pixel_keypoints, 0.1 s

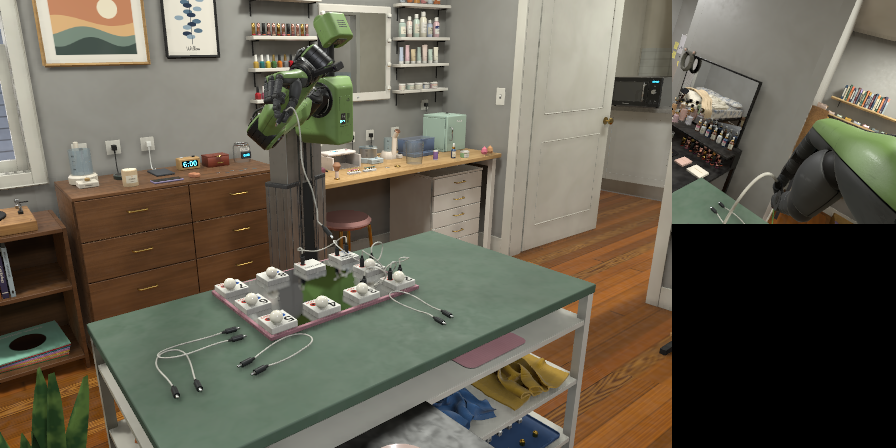R -127 -252 1229, -11 97 -24, -62 -25 -74, 0, tips 14 35 124, 16 57 126, 7 44 66, -10 42 59. Base. Camera 1415, -2 -96 -29

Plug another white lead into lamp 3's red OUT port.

R451266500446337498442334502t501508498i501493498m500500500r500500500 B495500462
